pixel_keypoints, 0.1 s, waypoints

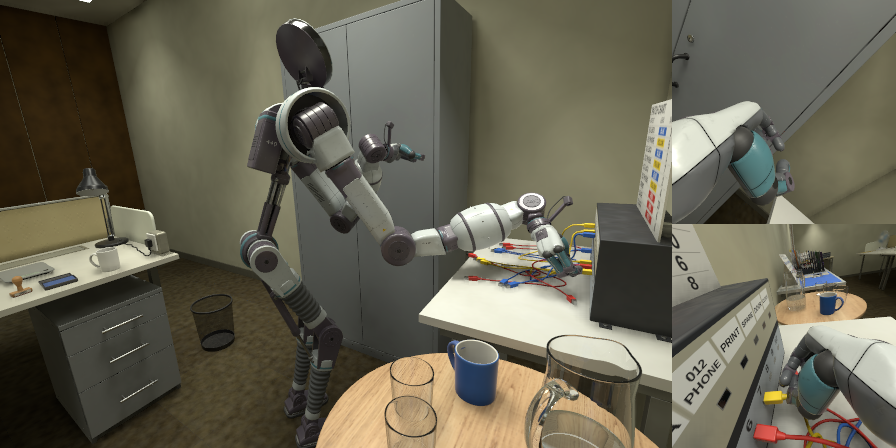R 677 147 922, 52 81 -26, -69 22 -69, 0, tips 14 59 128, 31 51 127, 9 54 87. L 355 -267 1339, 96 27 5, -2 24 -97, 7, tips 24 -39 133, 27 -78 135, 9 -54 93. Base. Camera 1251, -7 -97 -24

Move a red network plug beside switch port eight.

R709525498739576497738580497t510511495i500497498m500500497 L559388499587401504586401495t500500500i500500500m500500500 B500500500
